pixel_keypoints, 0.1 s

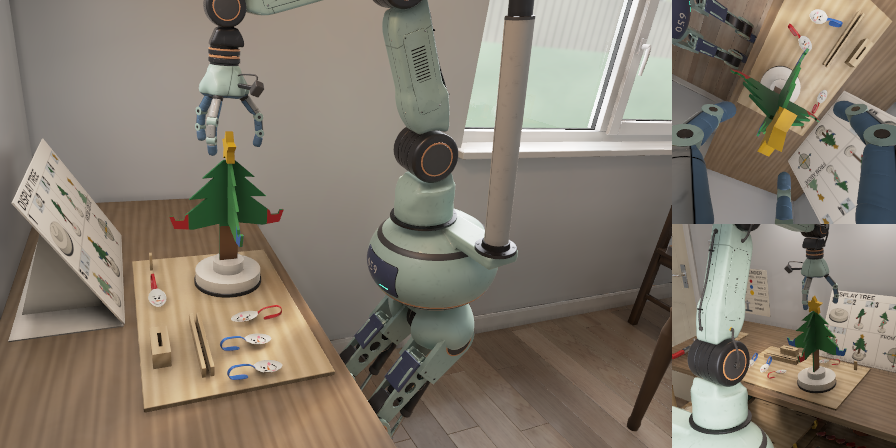R -227 -169 1012, -8 93 37, -91 8 -40, 121, tips 0 -67 146, 59 35 147, -60 34 147. Base. Camera 1372, 9 -92 -39

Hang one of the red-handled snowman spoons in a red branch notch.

R384262480417354476355357483t500504500i490494500m510494500 B500500500
